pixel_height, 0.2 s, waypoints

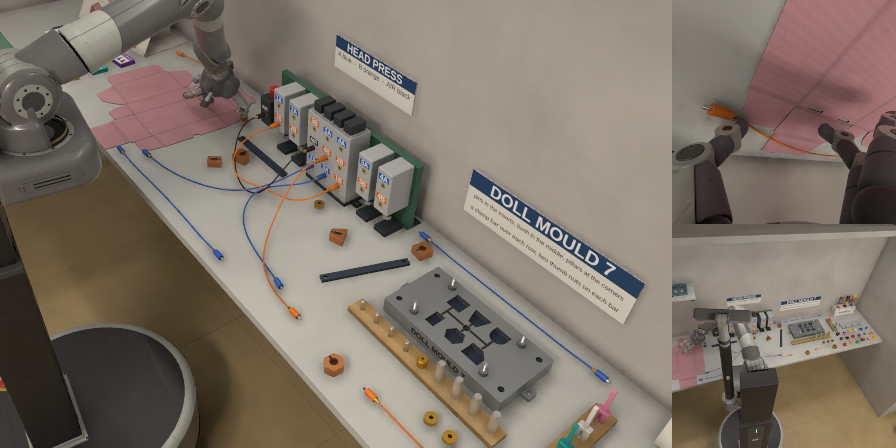R -271 1073 1753, 4 89 44, -90 -16 41, 96, tips 0 -61 176, 30 123 159, 0 58 178, -30 125 157. Base. Camera 1107, 4 66 75, 100 -6 0

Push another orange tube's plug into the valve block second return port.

R222106033500500501499t500501500i500503497m500500500r500500500 B500500500
